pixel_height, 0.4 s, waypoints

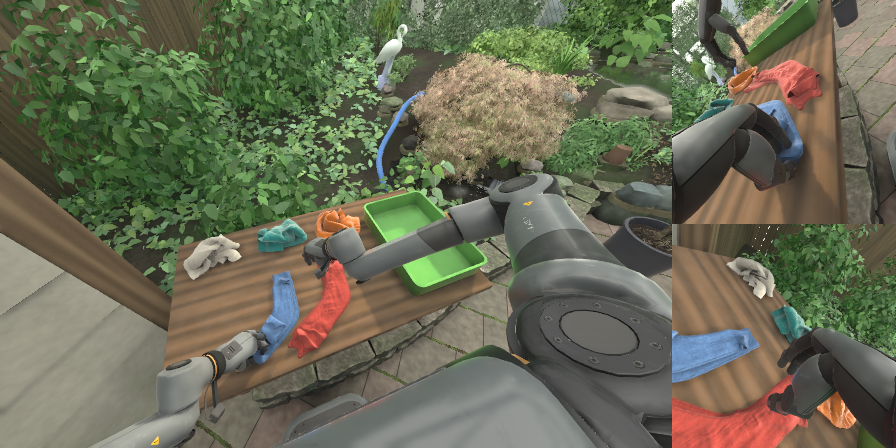R -61 624 394, 0 100 -1, -70 1 72, 40, tips 17 19 124, 26 75 125, 6 75 125, -15 75 121. L -232 731 159, 3 100 7, -58 7 -81, 19, tips 17 -32 122, 25 -66 123, 6 -69 124, -14 -66 121. Base. Camera 747, 0 73 68, 100 0 0

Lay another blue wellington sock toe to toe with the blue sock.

R316265123500501500501t500501500i500500500m500500500r500500500 L255354017503500497489t500494499i500504500m500504500r500504500 B500500500
